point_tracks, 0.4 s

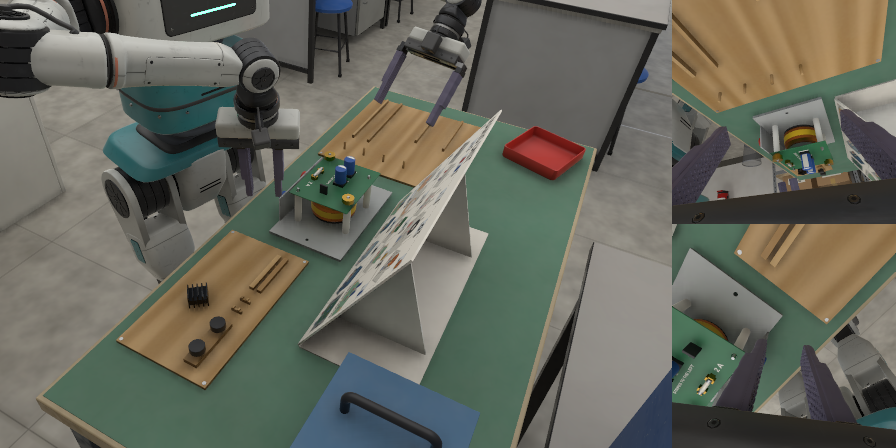R -130 -66 966, -5 62 78, -100 -2 -5, 40. L 151 -253 1165, -46 88 12, 75 46 -48, 128. Base. Camera 686, 5 -76 -65
0: (259.0, 137.0, 0.872)
1: (279.8, 186.9, 0.967)
2: (246.5, 186.2, 0.964)
10: (431.0, 57.0, 1.151)
11: (432.6, 119.7, 1.129)
12: (377.6, 95.5, 1.200)
base: (0.000, 0.000, 0.000)

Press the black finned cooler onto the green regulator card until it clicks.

0: (229.7, 175.1, 0.812)
1: (250.9, 226.0, 0.907)
2: (216.1, 234.6, 0.886)
10: (431.0, 57.0, 1.150)
11: (432.7, 119.7, 1.129)
12: (377.6, 95.5, 1.200)
